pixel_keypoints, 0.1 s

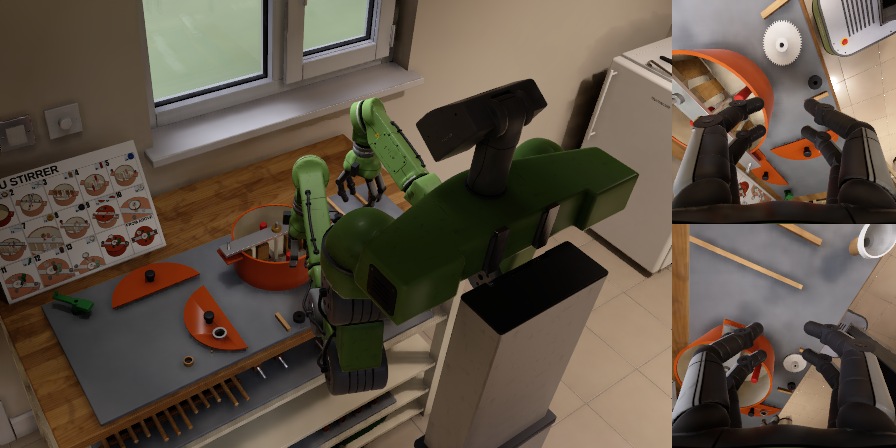R 61 -67 1861, -7 75 65, 84 40 -37, 44, tips 18 -30 147, 18 30 146, -18 30 147, -18 -30 147. L -88 72 1719, -13 71 69, 8 70 -71, 43, tips 19 29 146, 18 -30 147, -18 -30 147, -18 30 146. Base. Camera 1367, 7 -75 -65

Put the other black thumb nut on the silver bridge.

R526405500513455500532467501m500500500r500500500 L468490500463558499462527502t500500500i500501500m500499500r500500500 B492517500
